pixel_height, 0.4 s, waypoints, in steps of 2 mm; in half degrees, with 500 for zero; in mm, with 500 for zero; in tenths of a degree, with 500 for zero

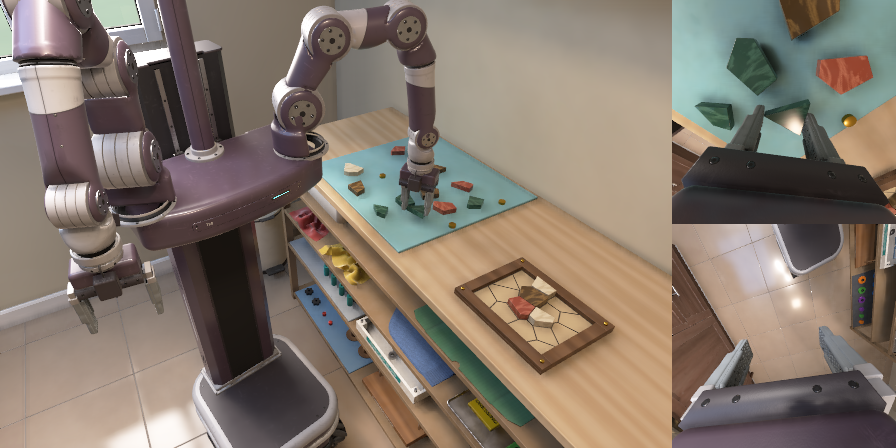R -365 578 525, 0 100 0, 92 0 39, 94. L 205 741 1048, 0 100 0, 89 0 -45, 54. Base. Camera 1645, -1 60 80, 100 2 0

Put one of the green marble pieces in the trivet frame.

R125313534 L455222472500475500497 B500500500
